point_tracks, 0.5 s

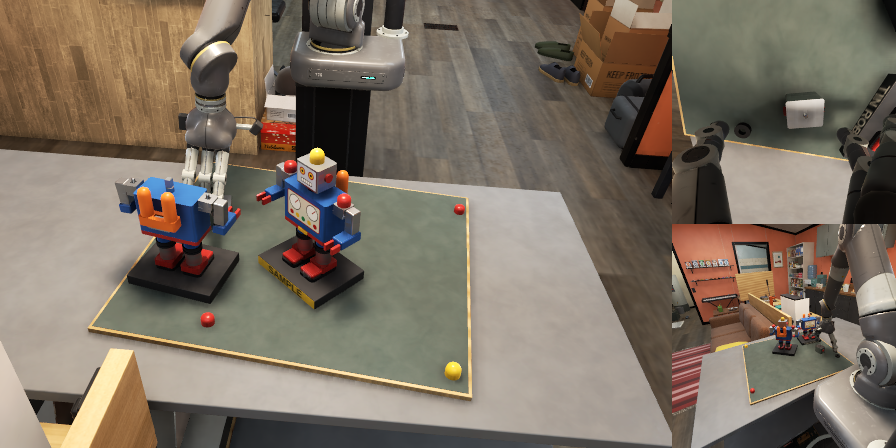R -265 -93 1196, -10 79 60, -3 60 -80, 149, tips 0 -88 177, 30 124 157, 0 85 179, -30 124 157. Base. Camera 752, 5 -80 -60
0: (210.9, 130.6, 1.123)
1: (220.5, 160.0, 1.263)
2: (204.3, 202.4, 1.128)
3: (0.000, -0.088, 0.177)
4: (0.030, 0.124, 0.157)
5: (0.000, 0.085, 0.179)
6: (-0.030, 0.124, 0.157)
base: (0.000, 0.000, 0.000)

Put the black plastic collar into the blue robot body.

0: (197.9, 127.3, 1.192)
1: (216.3, 160.4, 1.316)
2: (188.4, 189.4, 1.214)
3: (0.000, -0.072, 0.175)
4: (0.030, 0.124, 0.158)
5: (0.000, 0.062, 0.178)
6: (-0.030, 0.124, 0.158)
